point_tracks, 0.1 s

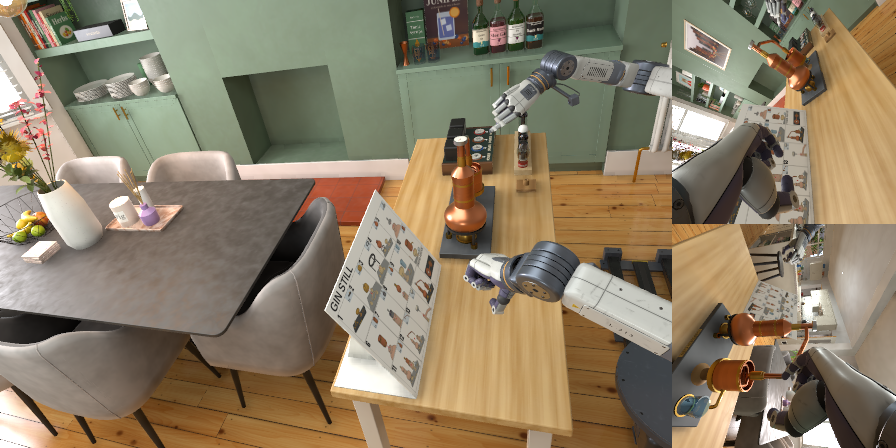R 467 -285 1310, -51 49 71, -55 44 -71, 29, tips 15 16 124, 15 78 126, 7 43 74, -10 40 66, -21 39 59. L 296 144 889, -12 73 67, 13 68 -72, 16, tips 17 -25 106, 17 -68 107, 6 -43 74, -10 -40 66, -21 -39 60. Base. Camera 899, -21 -79 -58
0: (529.6, 96.0, 1.225)
1: (498.5, 122.2, 1.327)
2: (493.4, 127.1, 1.293)
3: (0.015, 0.016, 0.124)
4: (0.015, 0.078, 0.126)
5: (0.007, 0.043, 0.074)
6: (-0.010, 0.040, 0.066)
7: (-0.021, 0.039, 0.059)
10: (508.4, 254.0, 0.808)
11: (488.7, 303.4, 0.876)
12: (482.0, 288.9, 0.902)
13: (0.017, -0.025, 0.106)
14: (0.017, -0.068, 0.107)
15: (0.006, -0.043, 0.074)
16: (-0.010, -0.040, 0.066)
17: (-0.021, -0.039, 0.060)
base: (0.000, 0.000, 0.000)

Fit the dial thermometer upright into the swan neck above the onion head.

0: (526.0, 92.7, 1.258)
1: (501.8, 122.6, 1.360)
2: (495.9, 127.4, 1.327)
10: (508.4, 253.8, 0.809)
11: (488.8, 303.3, 0.876)
12: (482.0, 288.7, 0.902)
17: (-0.021, -0.039, 0.059)
